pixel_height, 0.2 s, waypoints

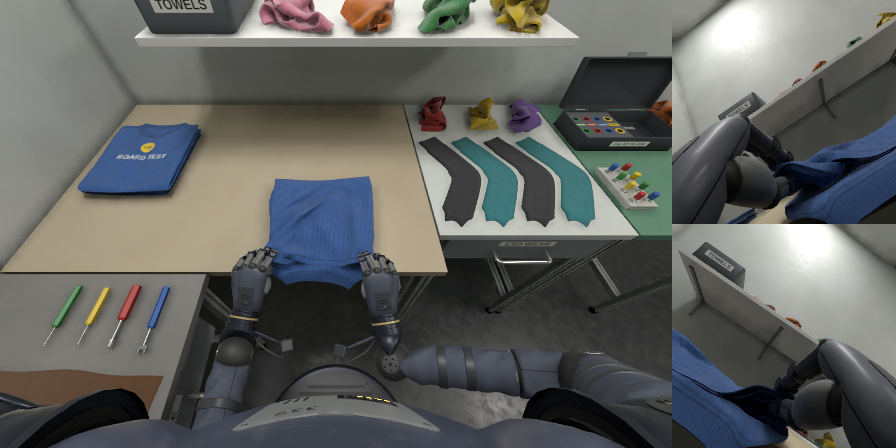R 68 559 294, -14 36 92, -6 -93 36, 0, tips 16 40 125, 22 53 126, 9 52 128, -13 47 121, -28 49 109. L -158 560 304, 14 36 92, -6 93 -36, 1, tips 16 -38 125, 23 -55 127, 7 -53 129, -12 -47 122, -28 -49 110. Base. Head 0 54. Camera 598, 0 81 58, 100 0 0

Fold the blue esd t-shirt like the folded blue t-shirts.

R363261038500500500501t504537480i497479490m496486492r500500500l500500500 L272257038500500500499t504463481i495523489m498516491r500500500l500499500 B500500500
